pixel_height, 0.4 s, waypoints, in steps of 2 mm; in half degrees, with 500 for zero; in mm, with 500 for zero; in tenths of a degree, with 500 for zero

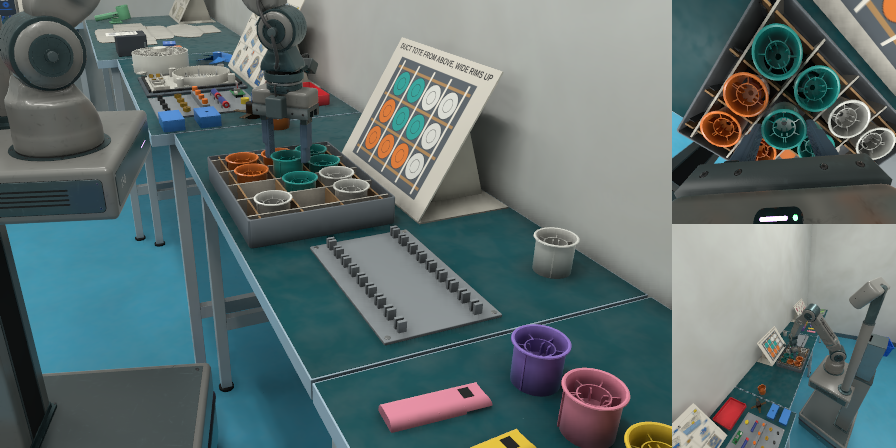R -92 395 1143, 1 100 0, 92 -1 -40, 62. Base. Camera 1236, 0 43 90, 100 1 0

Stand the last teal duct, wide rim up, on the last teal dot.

R287162411500500500488 B500500500
